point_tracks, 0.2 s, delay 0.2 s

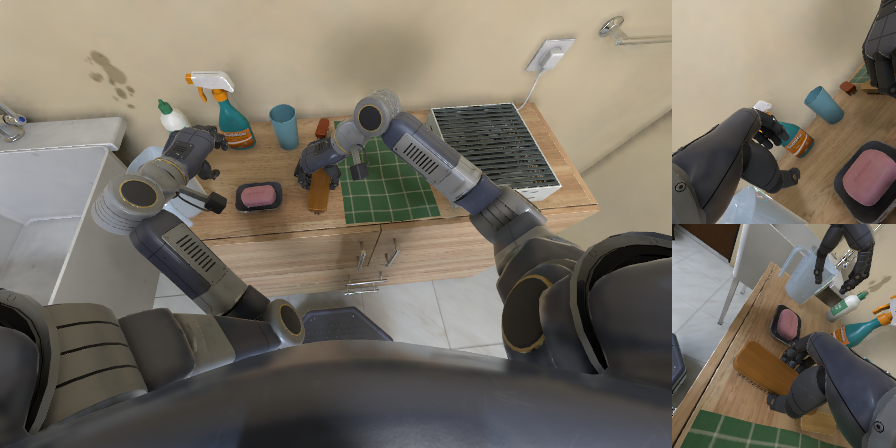R -41 -96 626, 0 44 90, -100 -4 2, 43, tips 16 16 124, 20 74 125, 4 73 125, -13 72 122, -27 70 109. L -261 -143 560, -5 -5 100, -23 97 3, 43, tips 15 -18 124, 21 -76 125, 4 -76 125, -12 -77 122, -27 -79 109. Base. Head -5 64. Camera 1395, 0 -44 -90
0: (314.8, 150.2, 0.518)
1: (331.0, 184.4, 0.625)
2: (305.6, 183.5, 0.626)
3: (0.016, 0.016, 0.124)
4: (0.020, 0.074, 0.125)
5: (0.004, 0.073, 0.125)
6: (-0.013, 0.072, 0.122)
7: (-0.027, 0.070, 0.109)
10: (188.3, 143.8, 0.441)
11: (213.9, 172.3, 0.562)
12: (220.0, 144.1, 0.559)
13: (0.015, -0.018, 0.124)
14: (0.021, -0.076, 0.125)
15: (0.004, -0.076, 0.125)
16: (-0.012, -0.077, 0.122)
17: (-0.027, -0.079, 0.109)
base: (0.000, 0.000, 0.000)
head: (-0.089, 1.118)

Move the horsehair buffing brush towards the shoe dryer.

0: (340.0, 134.5, 0.527)
1: (347.7, 174.1, 0.630)
2: (330.7, 166.9, 0.640)
3: (0.015, 0.038, 0.119)
4: (0.020, 0.061, 0.122)
5: (0.004, 0.067, 0.124)
6: (-0.013, 0.069, 0.121)
10: (188.3, 143.8, 0.441)
11: (214.0, 172.4, 0.561)
12: (220.1, 144.0, 0.559)
13: (0.015, -0.017, 0.124)
14: (0.021, -0.077, 0.125)
